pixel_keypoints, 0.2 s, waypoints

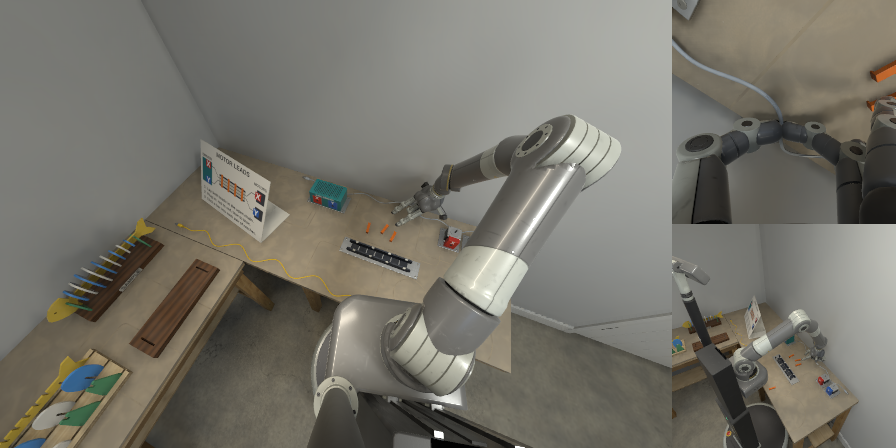R 364 -56 1016, -11 36 93, -94 27 -22, 0, tips 0 -13 159, 30 107 171, 0 6 162, -30 96 176. Base. Camera 1694, 0 -53 -85

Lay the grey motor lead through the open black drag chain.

R594453461581472465578474465t500508495i500501499m500486491r500500500
